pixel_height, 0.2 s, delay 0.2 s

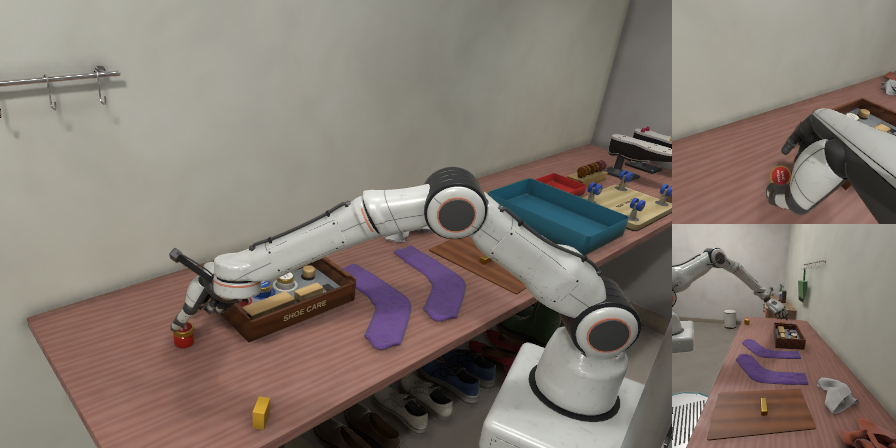R -284 786 1080, -55 83 7, 12 0 99, 38, tips 21 25 177, 22 107 178, 9 62 106, -14 57 94, -30 55 85. Camera 871, 3 45 89, 100 -7 0

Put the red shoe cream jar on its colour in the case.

R184315076500500500499t500501500i500498500m500500500r500500500l500500500
